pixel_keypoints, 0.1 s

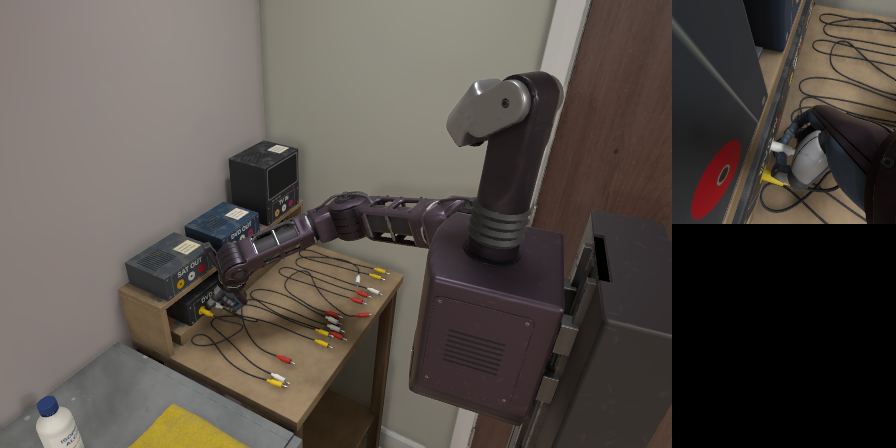R -287 197 1152, -66 68 30, 49 9 87, 5, tips 13 27 90, 16 50 92, 5 39 52, -9 37 46, -19 36 42. Base. Camera 1619, 3 -86 -51

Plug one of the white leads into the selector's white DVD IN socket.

R409573500374623497384622503t501495500i499508499m500499505r500499502l500499502 B500500500
